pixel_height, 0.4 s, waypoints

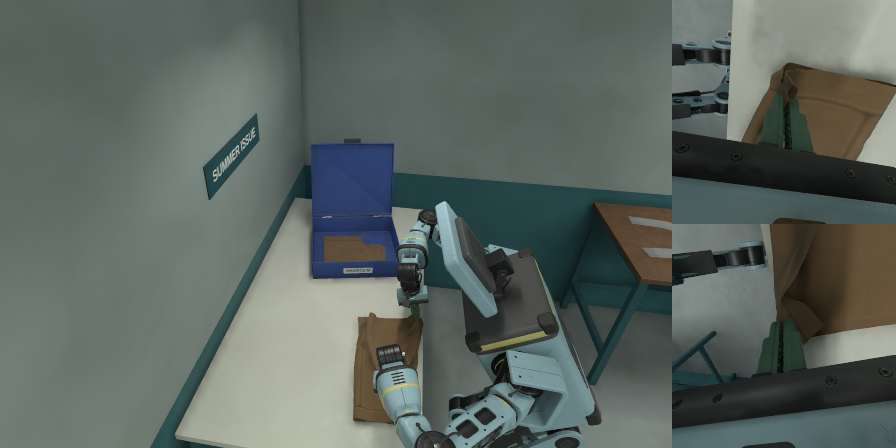R 315 1206 1201, 24 97 -4, -96 25 10, 2. L 191 1218 832, 15 99 -2, -98 15 15, 4. Base. Camera 1292, 0 55 84, 100 -1 0

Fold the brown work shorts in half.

R409304133502502508499 L389396096499500498498 B501500500
